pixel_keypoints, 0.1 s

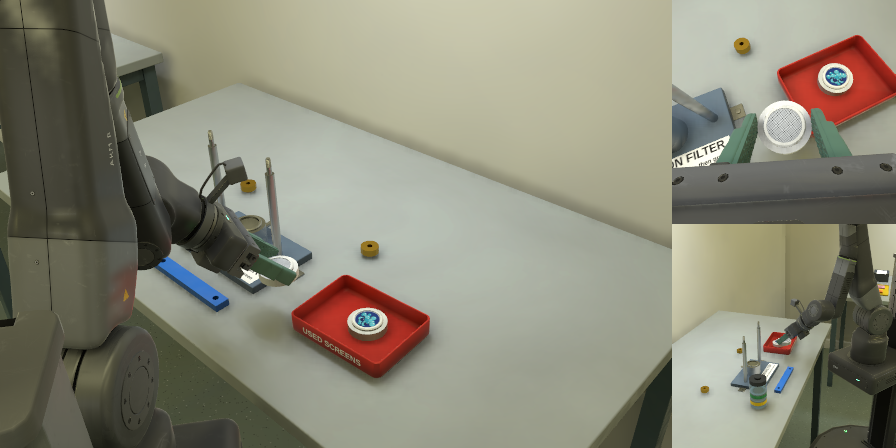R -82 55 972, 67 40 62, 43 47 -77, 55. Camera 668, -4 -84 -55

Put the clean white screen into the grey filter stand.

R349483532404514531423546543
